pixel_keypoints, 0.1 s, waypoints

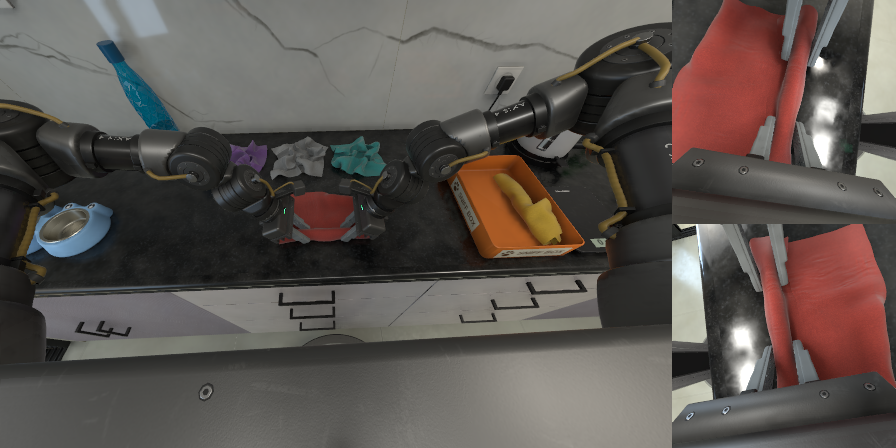R 26 20 586, -50 48 72, -5 -85 53, 26. L -82 24 585, 49 44 75, 5 85 -53, 26. Base. Head -3 56. Camera 520, 0 -56 -83

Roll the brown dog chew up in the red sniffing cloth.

R536465514509517500508501499 L437470514468519499468502499 B500500499 E499500
